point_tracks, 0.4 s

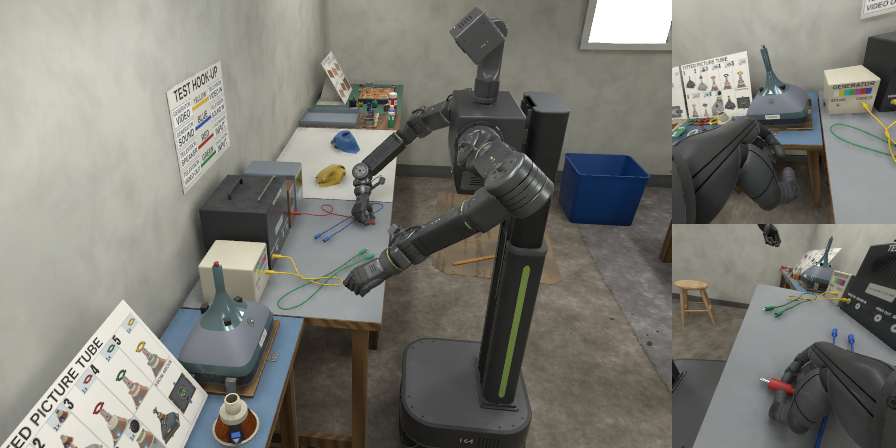R 128 3 1890, 40 89 19, -55 41 -73, 2, tips 15 28 90, 16 47 91, 5 38 53, -8 35 48, -18 33 44. L 57 156 1271, -16 57 81, 93 -19 32, 8, tips 15 -25 91, 15 -54 92, 5 -36 62, -9 -34 55, -18 -32 50. Base. Camera 911, -1 -88 -48
0: (356.7, 194.7, 1.867)
1: (370.9, 222.7, 1.898)
2: (368.0, 225.1, 1.882)
3: (0.015, 0.028, 0.090)
4: (0.016, 0.047, 0.091)
5: (0.005, 0.038, 0.053)
6: (-0.008, 0.035, 0.048)
7: (-0.018, 0.033, 0.044)
10: (368.1, 260.8, 1.175)
11: (362.8, 284.0, 1.276)
12: (352.7, 286.5, 1.267)
13: (0.015, -0.025, 0.091)
14: (0.015, -0.054, 0.092)
15: (0.005, -0.036, 0.062)
16: (-0.009, -0.034, 0.055)
17: (-0.018, -0.032, 0.050)
base: (0.000, 0.000, 0.000)

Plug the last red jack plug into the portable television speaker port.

0: (356.8, 186.4, 1.855)
1: (370.8, 215.3, 1.880)
2: (367.2, 217.4, 1.868)
3: (0.015, 0.034, 0.088)
4: (0.017, 0.042, 0.088)
6: (-0.009, 0.036, 0.047)
7: (-0.018, 0.034, 0.043)
10: (368.1, 260.7, 1.175)
11: (362.8, 283.9, 1.276)
12: (352.6, 286.4, 1.267)
14: (0.014, -0.054, 0.092)
